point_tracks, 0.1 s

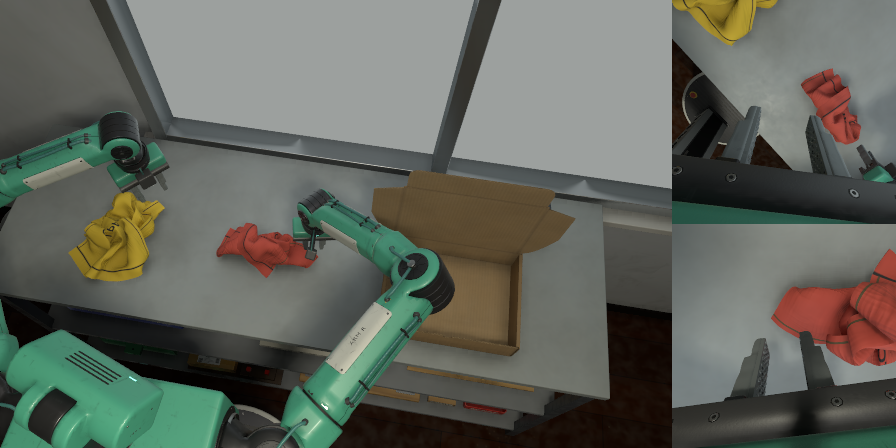R -59 55 1524, -7 44 89, -100 3 -9, 30. L -413 -75 1291, 1 45 89, 82 -52 25, 44. Base. Camera 1457, 0 -45 -89
0: (314.4, 223.6, 1.417)
1: (322.1, 243.3, 1.527)
2: (303.2, 243.9, 1.522)
10: (133.8, 160.1, 1.184)
11: (163.8, 182.3, 1.299)
12: (138.1, 196.6, 1.283)
base: (0.000, 0.000, 0.000)

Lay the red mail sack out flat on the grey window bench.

0: (315.8, 230.5, 1.445)
1: (323.4, 249.3, 1.555)
2: (304.9, 250.3, 1.550)
10: (133.8, 160.0, 1.184)
11: (163.8, 182.2, 1.300)
12: (138.1, 196.5, 1.283)
